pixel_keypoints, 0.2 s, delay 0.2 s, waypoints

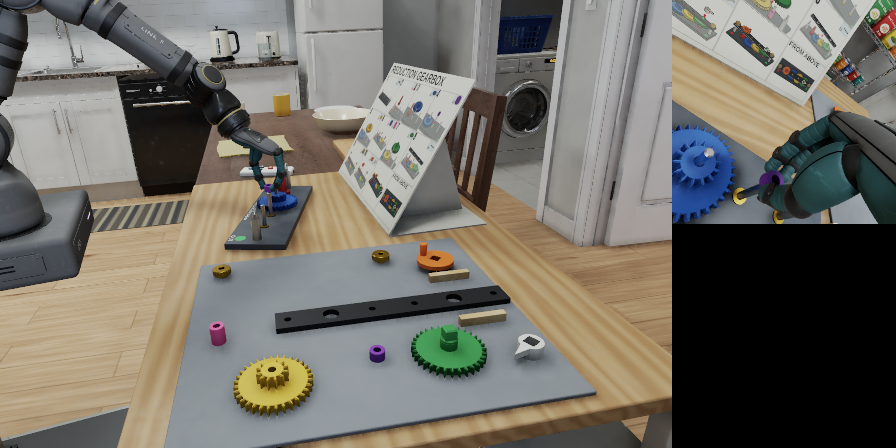R -129 -77 933, 5 92 38, 94 9 -32, 10, tips 13 26 104, 20 47 105, 5 49 105. Base. Camera 363, -4 -92 -39

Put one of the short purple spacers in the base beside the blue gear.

R426357504429448503438449506t501511497i499495498m500493497
